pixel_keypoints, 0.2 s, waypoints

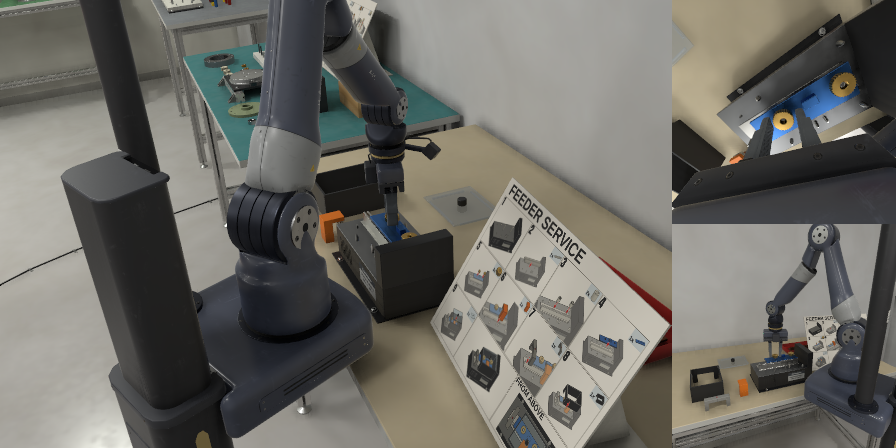R 109 -19 1379, 9 87 48, 3 48 -88, 35. Base. Camera 1629, -10 -87 -48

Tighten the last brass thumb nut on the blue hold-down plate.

R550400501547476499562492503 B500500500
